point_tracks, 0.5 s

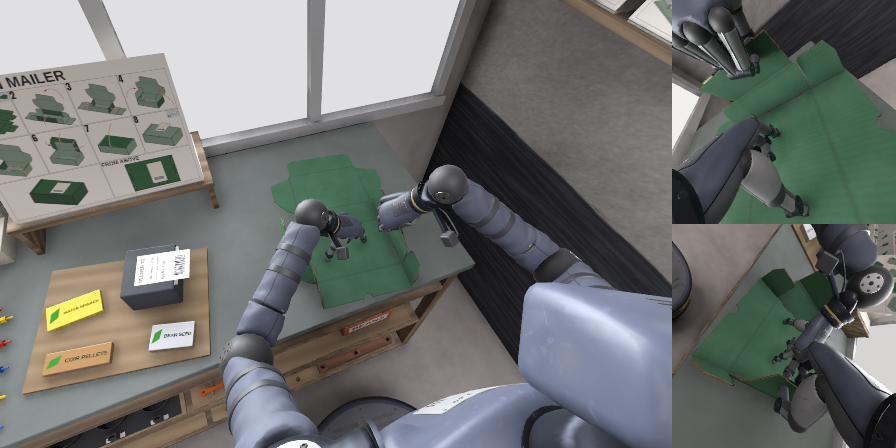R 149 7 868, 18 23 96, -97 22 12, 0, tips 17 35 107, 20 49 107, 6 49 67, -10 42 57, -22 41 51. L 29 66 943, -8 58 81, -85 39 -36, 72, tips 15 12 122, 15 -106 124, 6 -43 74, -10 -40 66, -22 -39 59. Base. Camera 810, 7 -59 -81
0: (394.8, 213.1, 0.753)
1: (399.4, 224.8, 0.866)
2: (391.4, 226.6, 0.869)
3: (0.017, 0.035, 0.107)
4: (0.020, 0.049, 0.107)
5: (0.006, 0.049, 0.067)
6: (-0.010, 0.042, 0.057)
7: (-0.022, 0.041, 0.051)
10: (351.0, 221.5, 0.846)
11: (331.2, 254.9, 0.927)
12: (359.9, 240.8, 0.960)
13: (0.015, 0.012, 0.122)
14: (0.015, -0.106, 0.124)
15: (0.006, -0.043, 0.074)
16: (-0.010, -0.040, 0.066)
17: (-0.022, -0.039, 0.059)
base: (0.000, 0.000, 0.000)

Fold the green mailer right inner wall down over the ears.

0: (418.7, 208.3, 0.763)
1: (411.9, 222.8, 0.879)
2: (403.9, 223.7, 0.878)
3: (0.020, 0.057, 0.092)
4: (0.024, 0.033, 0.094)
5: (0.006, 0.047, 0.067)
6: (-0.010, 0.042, 0.056)
7: (-0.022, 0.042, 0.050)
10: (350.7, 224.9, 0.858)
11: (333.3, 256.9, 0.940)
12: (356.9, 245.4, 0.968)
13: (0.017, 0.008, 0.123)
14: (0.016, -0.108, 0.123)
15: (0.006, -0.043, 0.075)
17: (-0.022, -0.040, 0.059)
base: (0.000, 0.000, 0.001)
